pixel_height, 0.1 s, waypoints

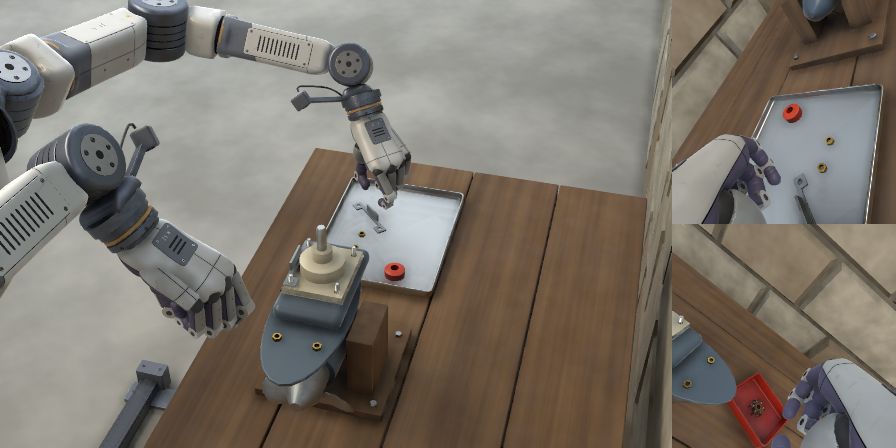R -157 723 743, 0 100 0, 96 0 -30, 7, tips 17 31 106, 18 63 108, 6 43 74, -10 40 67, -21 39 59. L 38 969 1289, 0 100 0, -47 0 88, 25, tips 16 -20 106, 16 -74 108, 6 -44 74, -10 -41 66, -21 -39 60. Base. Camera 1012, -2 62 78, 100 3 0

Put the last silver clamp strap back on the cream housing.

R205325289500500500500t500500500i500500500m500500501r500500500l500500500 L372211015500501499500t500500500i501501500m500500499r500500500l500500500 B500500500
